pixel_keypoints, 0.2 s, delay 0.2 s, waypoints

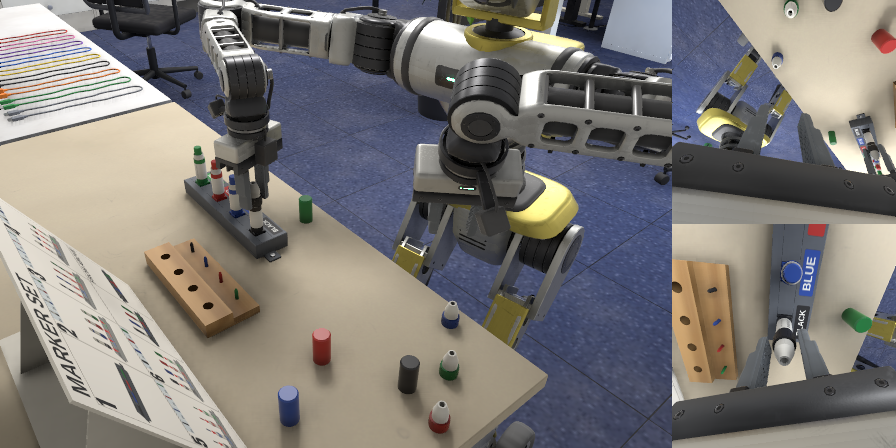R -139 -47 937, -1 82 58, 55 -48 69, 33. L 145 0 688, 3 54 84, -99 -7 9, 35. Base. Camera 601, 1 -82 -57

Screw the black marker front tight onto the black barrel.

R412360500421469497415445502 L631405500593495499637499500 B500500500
